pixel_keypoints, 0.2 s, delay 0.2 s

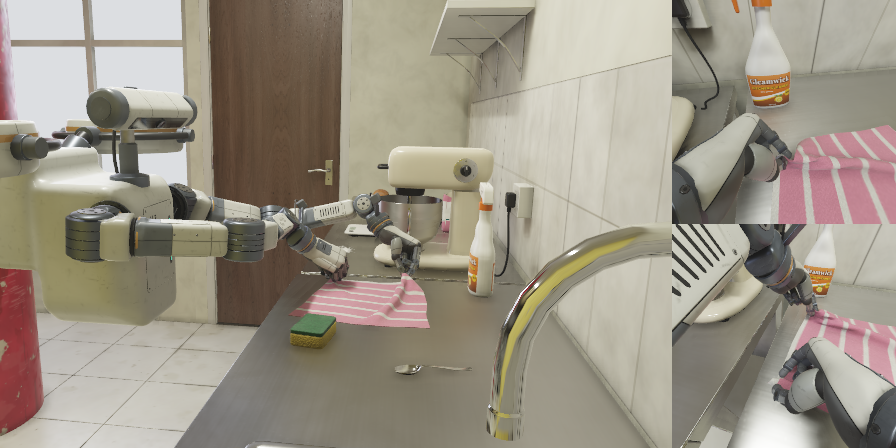R -5 137 1435, 8 73 68, 98 6 -18, 4, tips 17 32 123, 16 60 123, 6 43 72, -10 40 64, -21 39 58. L 178 128 1372, -3 91 -41, -100 -3 -1, 0, tips 6 -44 122, 17 -50 124, 7 -45 63, -10 -43 56, -22 -42 51. Camera 1333, 2 -98 -19

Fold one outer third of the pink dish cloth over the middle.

R496530500497577499503578500t500512497i501490497m500500496r500500496l501500497 L568509500t510489497i502512495m500500500r500500500l500500500
